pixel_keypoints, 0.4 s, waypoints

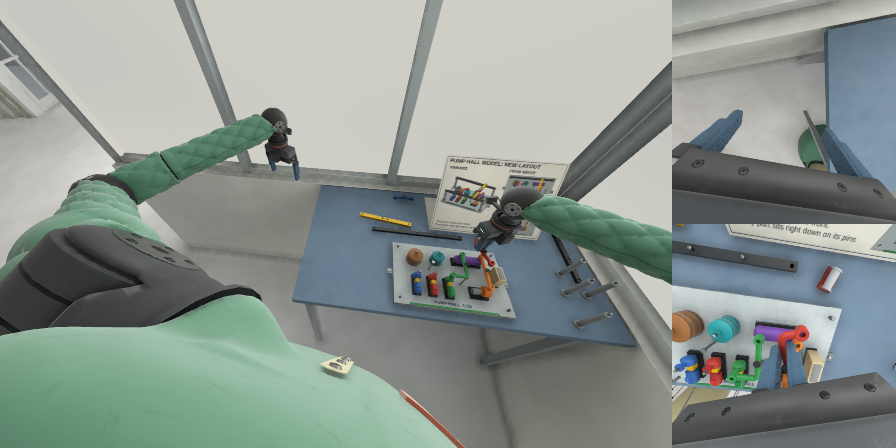R 481 75 743, 1 62 78, 97 -18 13, 9. L -207 -211 913, 0 63 78, 86 39 -32, 110. Base. Camera 752, 0 -62 -78

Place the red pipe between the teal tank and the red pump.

R628501483609533489615534482 L443382500461429500436414500 B500500500
